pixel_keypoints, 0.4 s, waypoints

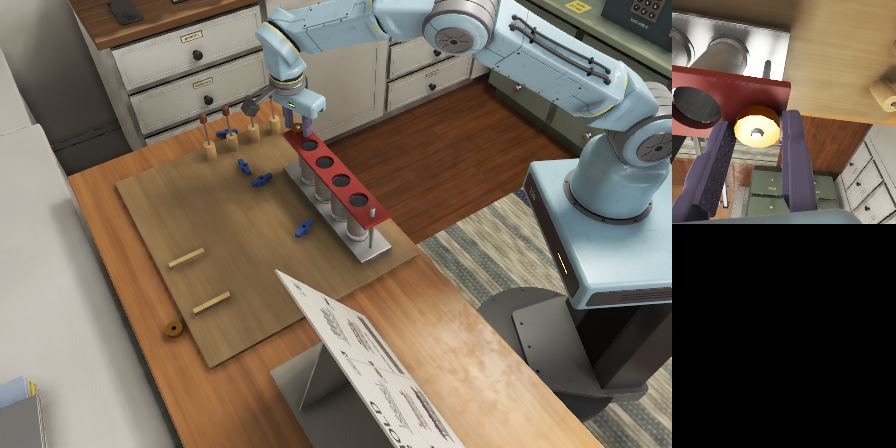R -92 -209 1104, 1 64 76, -81 -44 38, 36. Camera 1703, -2 -65 -76

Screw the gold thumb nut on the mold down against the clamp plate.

R448281491466351506439359478
